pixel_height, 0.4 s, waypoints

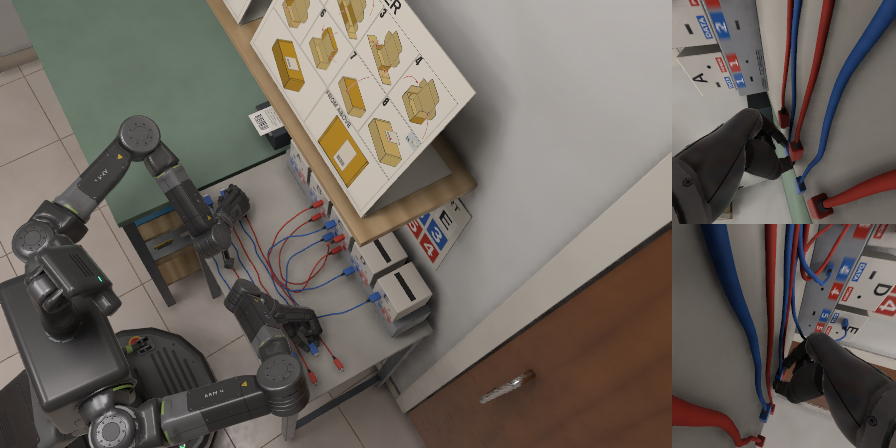R 65 1533 364, 44 50 -74, 86 0 51, 5, tips 15 32 125, 15 60 127, 6 44 72, -10 40 64, -21 39 58. L -176 1533 772, -42 56 71, -86 0 -51, 5, tips 15 -32 125, 15 -61 126, 6 -44 73, -10 -41 65, -21 -39 59. Base. Camera 1544, 8 91 41, 100 -8 0

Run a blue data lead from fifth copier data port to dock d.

R311344008500500500495t502518494i503481493m500500495r500500495l501500497 L226196010499500501495t501484495i503518494m500500496r500500495l502500495 B500500500
